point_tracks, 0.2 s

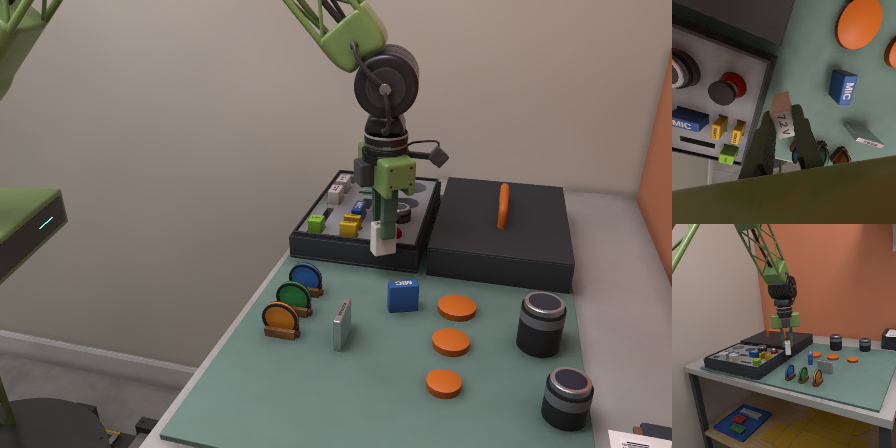R 74 18 923, 1 90 44, 32 42 -85, 21. Base. Camera 1332, -1 -90 -44
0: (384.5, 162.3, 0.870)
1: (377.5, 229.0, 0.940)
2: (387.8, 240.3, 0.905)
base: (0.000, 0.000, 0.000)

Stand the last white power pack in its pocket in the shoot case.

0: (381.0, 130.0, 0.879)
1: (376.3, 201.0, 0.940)
2: (382.3, 205.8, 0.924)
